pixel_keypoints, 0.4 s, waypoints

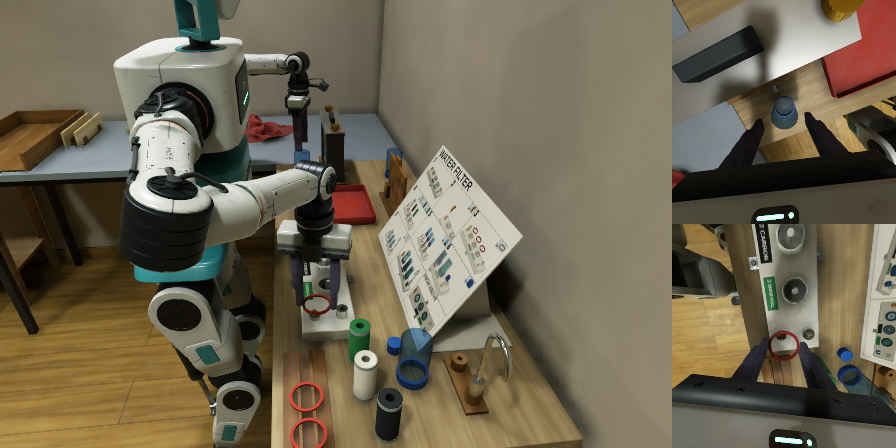R -38 149 836, 0 86 51, 99 8 -13, 56. L -118 -275 1442, 0 85 52, -15 52 -84, 76. Base. Camera 648, 0 -85 -52

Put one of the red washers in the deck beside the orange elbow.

R484473649469540638500544640 L463326500462386500468371500 B500500500
